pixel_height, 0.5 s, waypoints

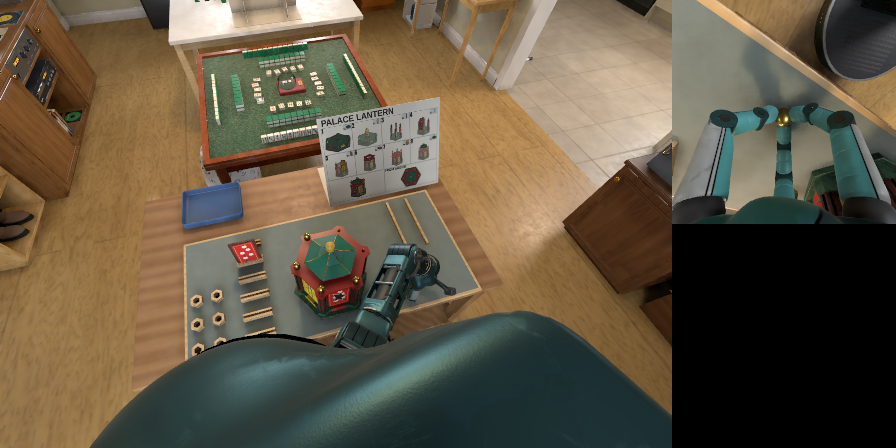R 222 869 342, 0 100 0, -95 0 -31, 13, tips 0 -17 149, 13 8 149, -10 6 148. Base. Head -37 57. Camera 893, 0 84 54, 100 0 0

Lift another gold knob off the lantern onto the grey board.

R412282048500500500510t500496502i504503503m496503503 B500500500
